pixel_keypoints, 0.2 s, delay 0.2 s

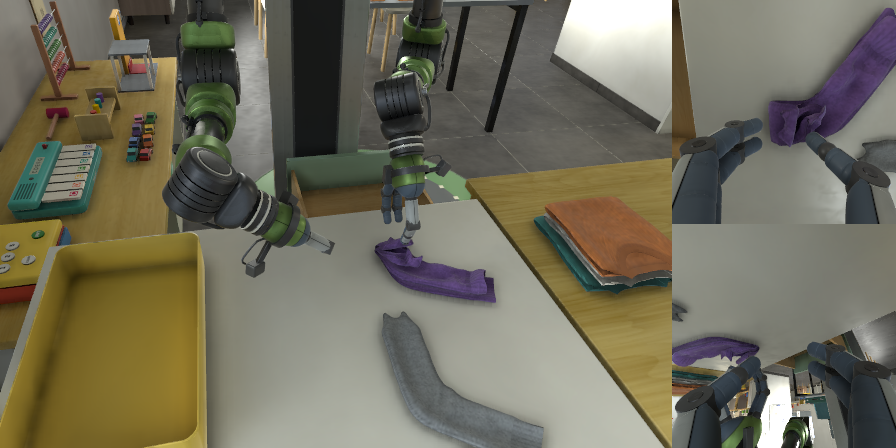R -50 27 790, 28 24 93, -88 -33 35, 51, tips 0 -34 146, 12 33 147, -12 33 147. L 119 3 890, -3 79 61, 25 60 -76, 47, tips 0 33 146, 12 -31 147, -12 -31 147. Base. Camera 1416, 4 -77 -64

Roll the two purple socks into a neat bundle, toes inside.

R441496500486533501453512499t500500500i500499500m500500500 L563404523566503514549473518t500502500i500498500m500498500 B500500500
